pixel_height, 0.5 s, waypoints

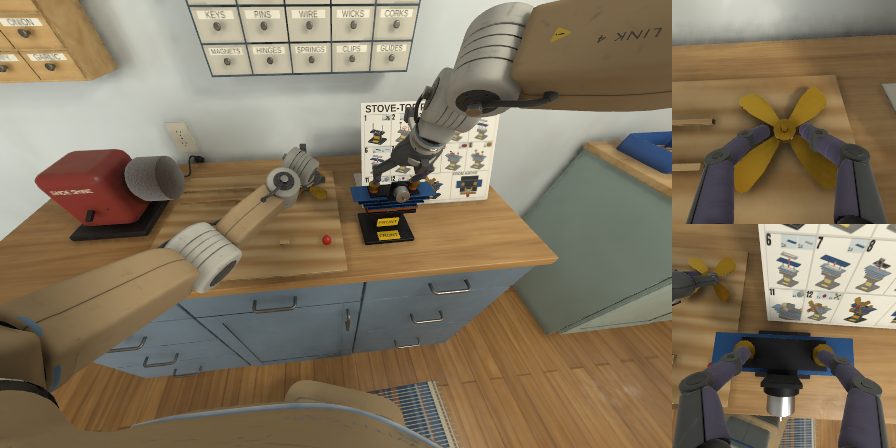R 144 313 442, -7 87 48, 99 1 13, 79, tips 0 -48 146, 0 48 147. L -98 449 613, -7 71 70, 100 0 10, 34, tips 0 26 146, 0 -24 146. Base. Head 11 47. Camera 490, 0 73 69, 100 0 0

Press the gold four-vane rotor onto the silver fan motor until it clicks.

R395182165499501498522t500492500i500514498 L306184027500500500503t500501501i500498500 B500500500
